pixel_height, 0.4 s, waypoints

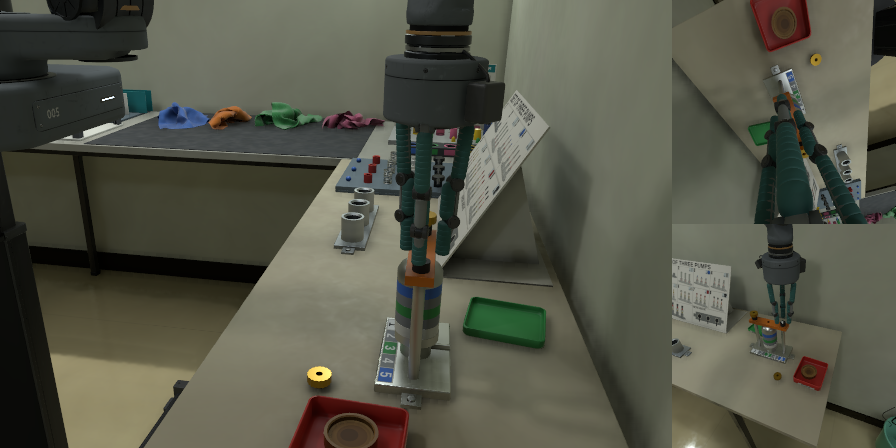R 98 242 575, 0 100 0, -98 0 -20, 30. Base. Camera 429, 0 36 93, 100 -1 0

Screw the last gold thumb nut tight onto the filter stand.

R405247199501449500513 B500500500
